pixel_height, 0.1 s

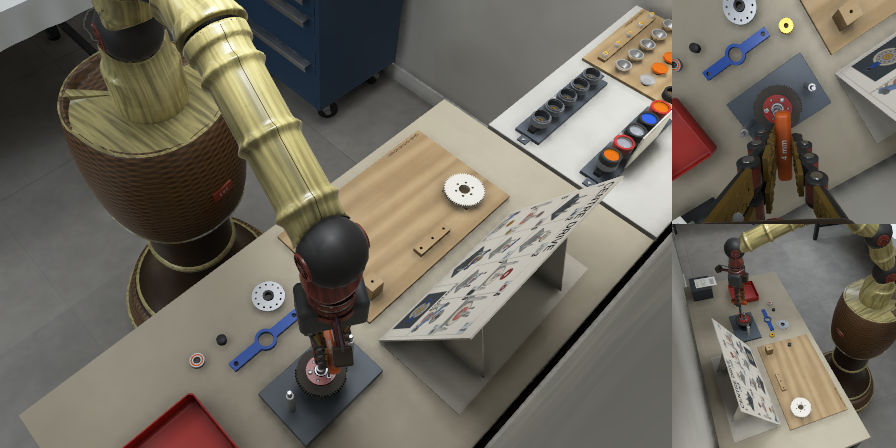R 2 841 345, 0 100 -1, 97 1 22, 14. Base. Camera 1039, 1 83 56, 100 -1 0

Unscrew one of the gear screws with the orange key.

R329347199500503500486
